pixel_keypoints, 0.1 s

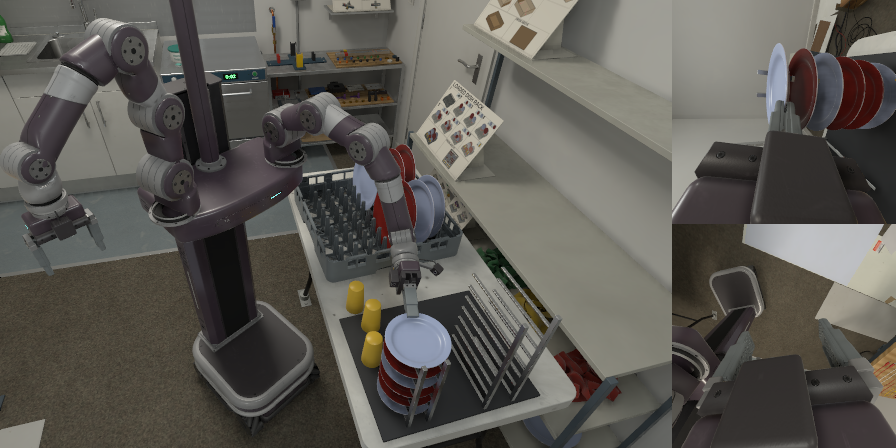R -547 65 897, -3 76 64, -70 45 -56, 94. L 185 218 1045, 2 82 -58, -3 58 81, 3. Base. Camera 1083, 3 -76 -65

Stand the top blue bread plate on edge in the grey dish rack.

R217478500267526500210565500 L569564500574629497574625503 B500500500
